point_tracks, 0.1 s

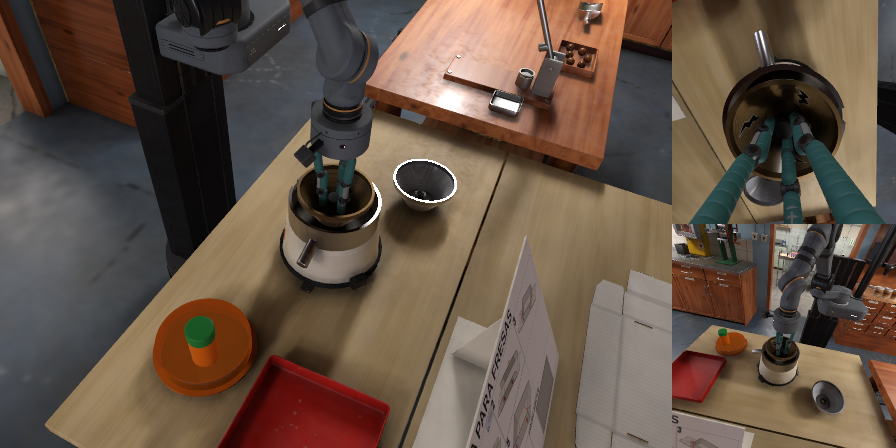R -2 -46 960, -6 67 74, -100 -1 -7, 28. Camera 835, 7 -67 -74
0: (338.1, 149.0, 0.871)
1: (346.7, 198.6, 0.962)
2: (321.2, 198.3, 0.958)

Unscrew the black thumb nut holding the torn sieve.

0: (338.2, 147.4, 0.871)
1: (349.9, 199.4, 0.958)
2: (319.1, 195.5, 0.960)
